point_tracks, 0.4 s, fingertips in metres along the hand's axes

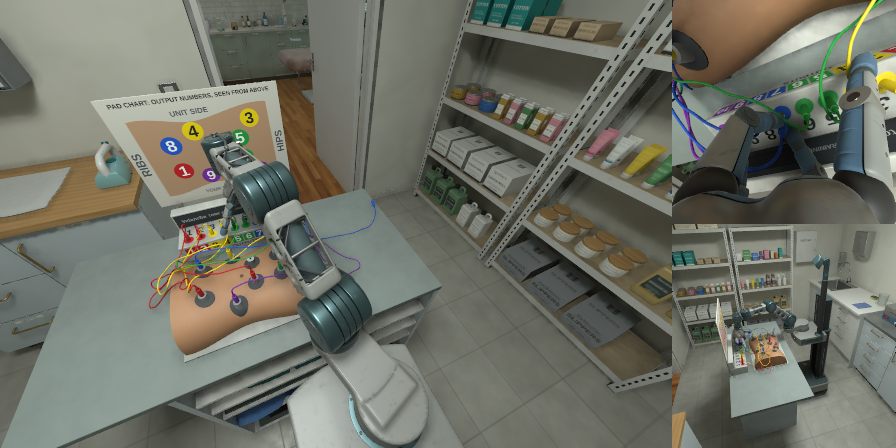R -289 -34 840, 4 65 76, -73 -50 46, 6, tips 0 -12 157, 109 0 150, 0 13 158, -97 0 156. Base. Camera 1565, 0 -70 -71
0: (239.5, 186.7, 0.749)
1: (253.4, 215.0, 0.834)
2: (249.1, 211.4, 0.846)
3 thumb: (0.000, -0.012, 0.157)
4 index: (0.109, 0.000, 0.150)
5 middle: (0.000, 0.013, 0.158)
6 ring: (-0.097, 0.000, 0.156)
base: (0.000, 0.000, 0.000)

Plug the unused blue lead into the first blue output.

0: (242.5, 188.1, 0.754)
1: (253.9, 216.0, 0.840)
2: (250.6, 213.1, 0.849)
3 thumb: (0.000, -0.003, 0.152)
5 middle: (0.000, -0.003, 0.149)
